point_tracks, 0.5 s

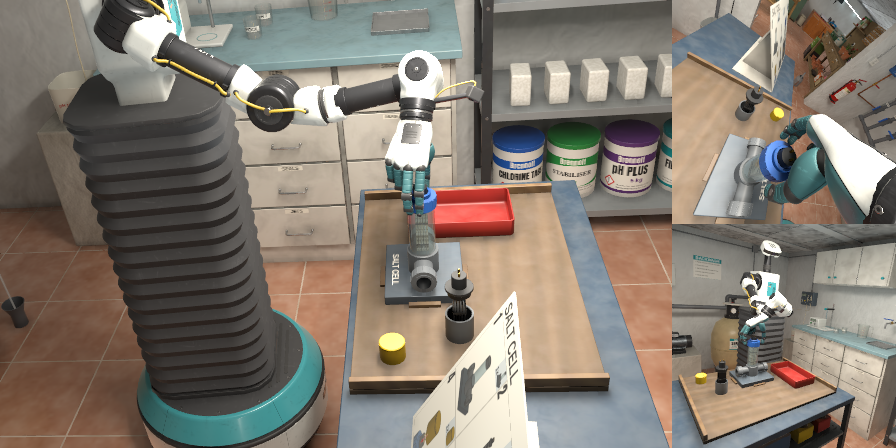R 155 -51 1396, 10 83 55, -31 55 -77, 71, tips 15 4 124, 24 90 126, 6 89 126, -10 40 66, -21 39 59. Base. Camera 949, -10 -83 -56
0: (416.2, 137.0, 1.330)
1: (424.6, 182.4, 1.431)
2: (413.3, 208.4, 1.361)
3: (0.015, 0.004, 0.124)
4: (0.024, 0.090, 0.126)
5: (0.006, 0.089, 0.126)
6: (-0.010, 0.040, 0.066)
7: (-0.021, 0.039, 0.059)
base: (0.000, 0.000, 0.000)

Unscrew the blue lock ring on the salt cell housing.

0: (416.2, 137.5, 1.330)
1: (424.0, 184.1, 1.428)
2: (414.0, 207.4, 1.365)
3: (0.015, 0.009, 0.124)
4: (0.024, 0.086, 0.126)
5: (0.006, 0.084, 0.126)
